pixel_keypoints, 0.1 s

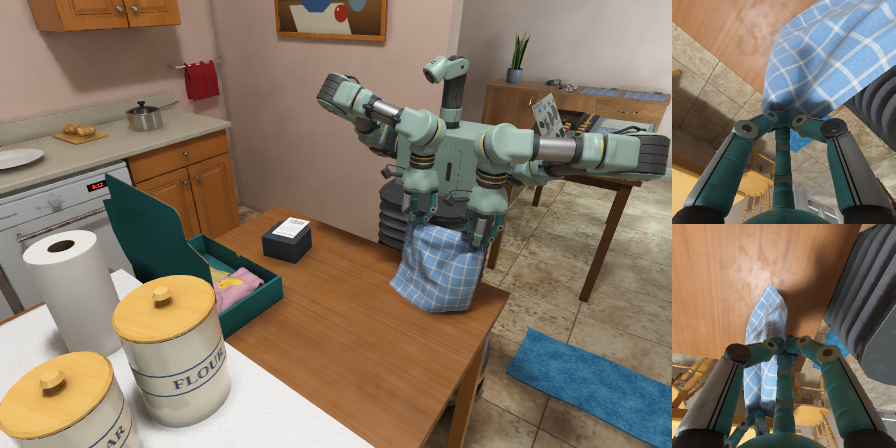R 211 -14 1035, 1 87 49, 82 -29 49, 2, tips 0 -8 146, 6 6 146, -8 6 146. L 339 42 934, 1 87 50, -59 -40 71, 0, tips 0 9 145, 5 2 146, -7 -6 146. Base. Camera 710, -1 -87 -50

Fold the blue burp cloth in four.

R585406486573475478587466497t500529479i468480468m533480469 L655433492635495507656510477t500473481i465515466m535522466 B500500500
